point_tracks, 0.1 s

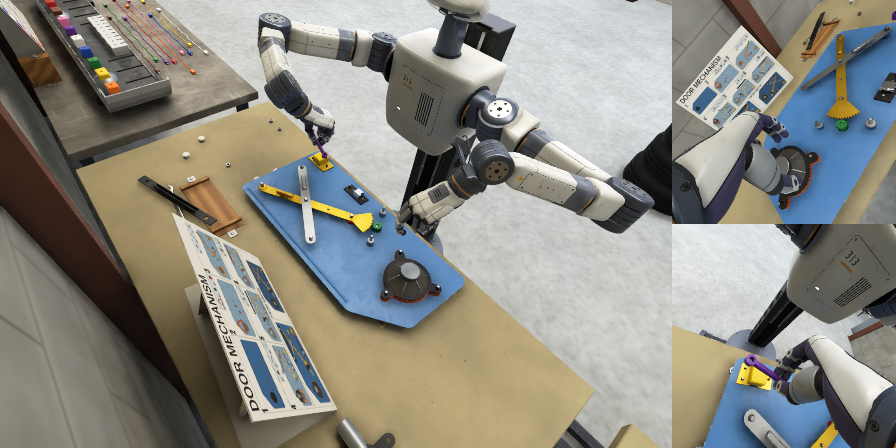R -53 -249 1103, -7 63 78, 91 -27 30, 3, tips 15 38 124, 23 56 125, 7 55 125, -10 42 56, -22 42 51. L 192 4 873, -6 63 77, 97 -14 19, 60, tips 15 -9 125, 24 -85 125, 6 -84 125, -10 -40 66, -22 -39 59. Base. Camera 826, 6 -63 -77
0: (318.4, 104.4, 1.010)
1: (313.5, 140.4, 1.100)
2: (320.6, 138.8, 1.107)
3: (0.015, 0.038, 0.124)
4: (0.023, 0.056, 0.125)
5: (0.007, 0.055, 0.125)
6: (-0.010, 0.042, 0.056)
7: (-0.022, 0.042, 0.051)
10: (429.4, 188.9, 0.780)
11: (432.1, 222.2, 0.881)
12: (400.4, 227.1, 0.865)
13: (0.015, -0.009, 0.125)
14: (0.024, -0.085, 0.125)
15: (0.006, -0.084, 0.125)
16: (-0.010, -0.040, 0.066)
17: (-0.022, -0.039, 0.059)
base: (0.000, 0.000, 0.000)

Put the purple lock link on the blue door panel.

0: (335.1, 113.5, 0.995)
1: (329.8, 149.7, 1.084)
2: (335.4, 147.5, 1.092)
3: (0.017, 0.054, 0.118)
4: (0.023, 0.049, 0.123)
5: (0.005, 0.048, 0.122)
6: (-0.011, 0.042, 0.057)
7: (-0.022, 0.042, 0.050)
10: (429.6, 189.1, 0.780)
11: (432.2, 222.3, 0.881)
12: (400.5, 227.2, 0.866)
17: (-0.021, -0.039, 0.059)
